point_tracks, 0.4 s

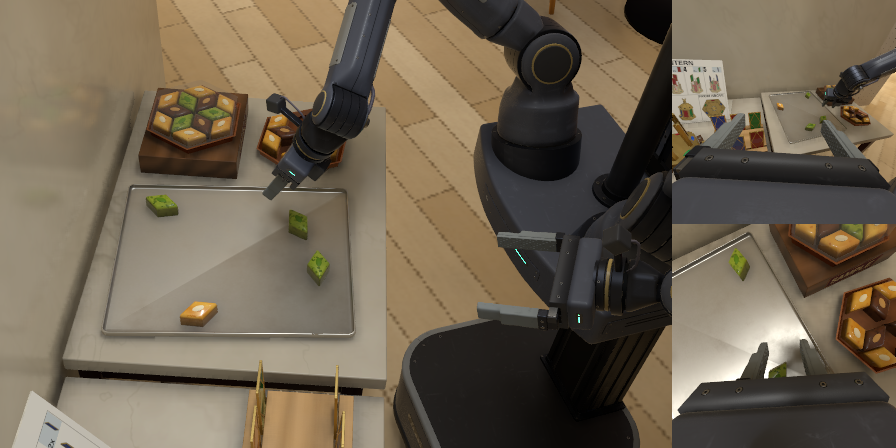R -102 -72 1453, -49 44 75, 39 -66 64, 45. L 202 63 1050, -92 -7 39, 33 -70 64, 110. Base. Camera 1104, 6 -68 -73
0: (308.5, 145.8, 1.363)
1: (268.3, 193.3, 1.433)
2: (284.3, 169.8, 1.474)
10: (596.4, 282.9, 1.003)
11: (506.9, 236.7, 1.091)
12: (485.8, 313.0, 1.008)
base: (0.000, 0.000, 0.000)

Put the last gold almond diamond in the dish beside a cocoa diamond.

0: (281.3, 183.0, 1.303)
1: (240.0, 233.9, 1.366)
2: (253.1, 206.8, 1.409)
10: (596.5, 283.1, 1.003)
11: (507.0, 236.8, 1.091)
12: (485.8, 313.1, 1.008)
